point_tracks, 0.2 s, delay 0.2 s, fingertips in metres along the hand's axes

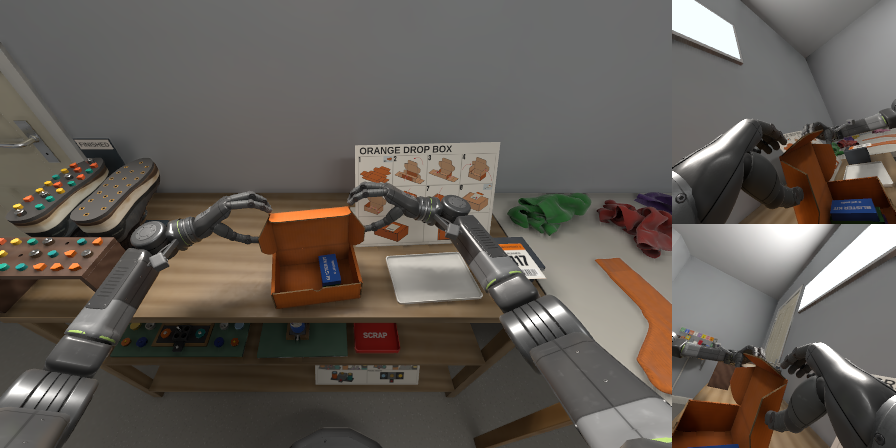R 59 -23 627, -88 40 25, -47 -79 -39, 66, tips 15 6 124, 21 88 125, 4 87 125, -12 88 122, -28 88 109. L -176 0 602, 87 23 43, -38 87 30, 67, tips 15 -6 124, 21 -87 125, 4 -88 125, -12 -88 122, -28 -90 109. Base. Head 0 42. Camera 1407, 0 -72 -69
0: (406.5, 192.1, 0.596)
1: (366.9, 227.4, 0.644)
2: (351.4, 198.7, 0.610)
3 thumb: (0.015, 0.006, 0.124)
4 index: (0.021, 0.088, 0.125)
5 middle: (0.004, 0.087, 0.125)
6 ring: (-0.012, 0.088, 0.122)
7 little: (-0.028, 0.088, 0.109)
10: (203.2, 209.9, 0.551)
11: (254.1, 239.0, 0.615)
12: (265.0, 206.4, 0.589)
13 thumb: (0.015, -0.006, 0.124)
14 index: (0.021, -0.087, 0.125)
15 middle: (0.004, -0.088, 0.125)
16 ring: (-0.012, -0.088, 0.122)
17 little: (-0.028, -0.090, 0.109)
base: (0.000, 0.000, 0.000)
head: (0.002, 0.731)

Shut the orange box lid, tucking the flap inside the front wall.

0: (400.2, 199.7, 0.596)
1: (360.8, 233.5, 0.646)
2: (345.2, 206.1, 0.608)
7 little: (-0.028, 0.090, 0.109)
10: (208.2, 219.7, 0.547)
11: (259.2, 245.8, 0.617)
12: (270.0, 214.3, 0.586)
17 little: (-0.027, -0.090, 0.109)
